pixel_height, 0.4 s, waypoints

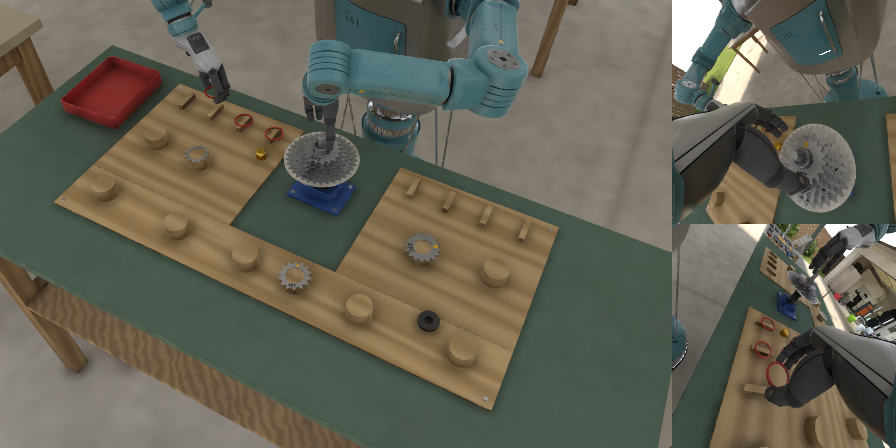R -259 885 1067, 1 100 -1, 61 -1 -80, 38, tips 15 19 124, 24 73 125, 6 72 125. L -13 788 845, 3 100 -9, 31 -10 -94, 77, tips 15 -1 124, 24 -93 126, 6 -93 125. Base. Camera 960, 1 79 62, 100 -2 0

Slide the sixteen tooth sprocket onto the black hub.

R235090115500500500497t500502500i500500500m500499500 L353147181504481503502t500501500i500499500m500499500 B500500500
